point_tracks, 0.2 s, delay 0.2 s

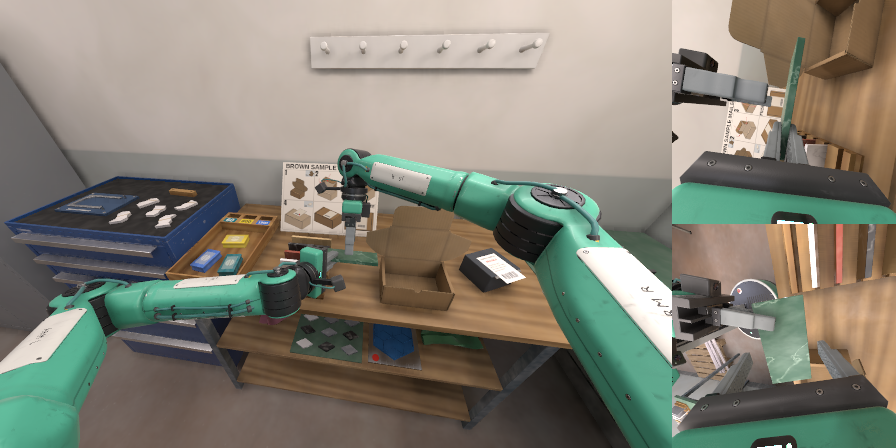R 39 52 610, -5 97 24, 13 -24 96, 96. L -8 91 607, 47 -19 86, -5 97 24, 9. Base. Camera 593, 0 -83 -56
0: (352.4, 198.3, 0.581)
1: (347.9, 249.7, 0.554)
2: (350.7, 236.0, 0.666)
10: (306.6, 273.7, 0.503)
11: (331.8, 261.6, 0.611)
12: (332.3, 251.6, 0.604)
base: (0.000, 0.000, 0.000)

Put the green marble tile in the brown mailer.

0: (352.0, 207.9, 0.589)
1: (347.1, 258.9, 0.563)
2: (350.4, 243.9, 0.674)
10: (306.5, 273.6, 0.503)
11: (331.8, 259.9, 0.609)
12: (332.2, 253.0, 0.605)
